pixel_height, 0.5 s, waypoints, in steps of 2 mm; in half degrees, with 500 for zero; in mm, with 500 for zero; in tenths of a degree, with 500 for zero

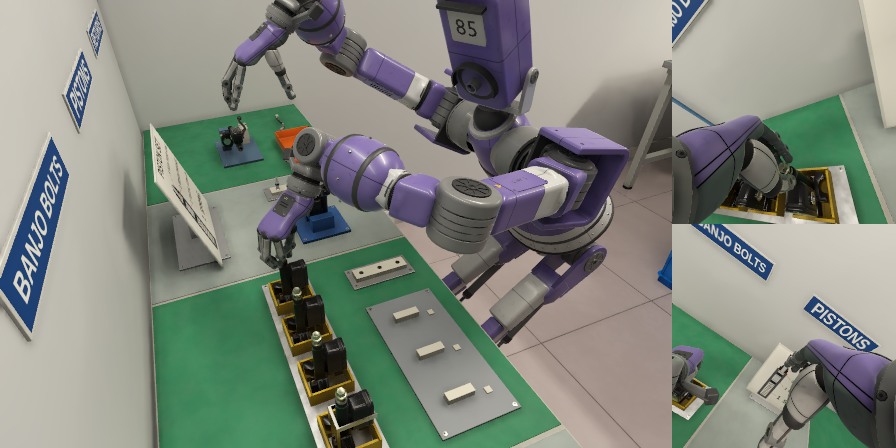R -159 310 844, 0 100 0, -94 0 -35, 96, tips 15 -12 123, 21 106 124, 4 106 125, -13 107 122. L -130 558 654, 0 100 1, 68 -1 73, 16, tips 15 -32 124, 24 -62 125, 6 -62 125, -10 -41 63. Base. Camera 1491, -2 59 80, 100 4 0

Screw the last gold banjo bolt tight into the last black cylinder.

R261097591500500500500 L280255467498384499499t499500500i500500500m500500500r500500502 B500501500
